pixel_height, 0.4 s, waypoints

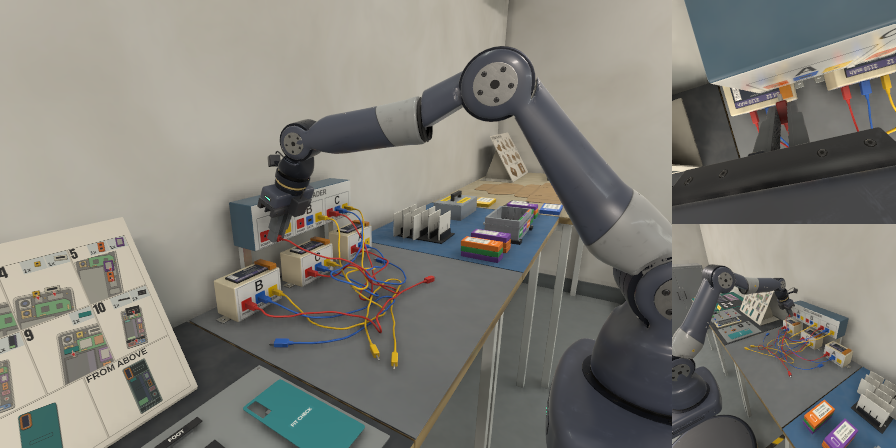R -139 243 771, -34 91 26, 60 0 80, 12. Base. Camera 410, -1 28 96, 100 4 0

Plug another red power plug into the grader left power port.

R271232168500500500488 B500500500
